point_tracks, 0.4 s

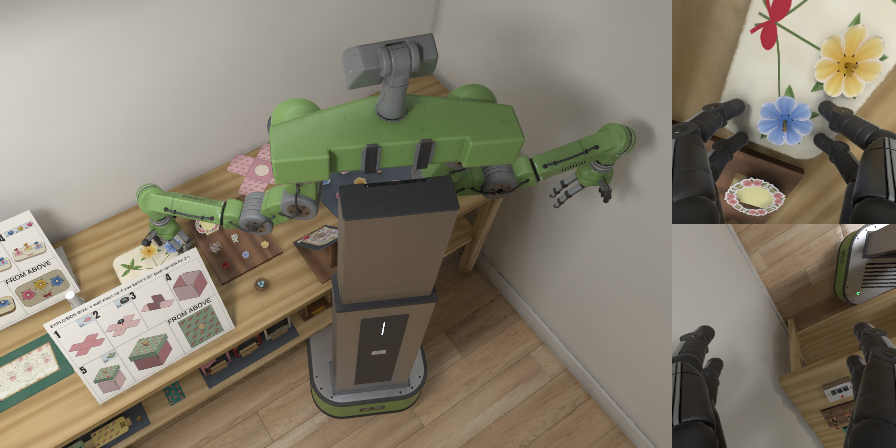R 713 -80 1657, 0 54 84, -99 10 -6, 126, tips 18 -74 147, 18 74 147, -18 74 147, -18 -74 147. L -523 65 1818, -1 54 84, -85 -45 28, 68, tips 18 40 147, 18 -45 146, -18 -45 146, -18 40 146. Base. Camera 1602, 0 -54 -84
0: (594.9, 170.4, 1.556)
1: (603.2, 193.3, 1.662)
2: (554.8, 198.2, 1.652)
3: (0.018, -0.074, 0.147)
4: (0.018, 0.074, 0.147)
5: (-0.018, 0.074, 0.147)
6: (-0.018, -0.074, 0.147)
10: (162.6, 223.2, 1.717)
11: (161.4, 237.1, 1.831)
12: (182.7, 249.6, 1.806)
13: (0.018, 0.040, 0.147)
14: (0.018, -0.045, 0.146)
15: (-0.018, -0.045, 0.146)
16: (-0.018, 0.040, 0.146)
base: (0.000, 0.000, 0.000)

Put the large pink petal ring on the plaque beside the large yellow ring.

0: (594.9, 170.4, 1.556)
1: (603.1, 193.3, 1.662)
2: (554.8, 198.1, 1.652)
10: (170.3, 204.1, 1.697)
11: (168.9, 219.6, 1.810)
12: (189.8, 231.4, 1.787)
14: (0.018, -0.041, 0.147)
15: (-0.018, -0.041, 0.146)
16: (-0.018, 0.040, 0.147)
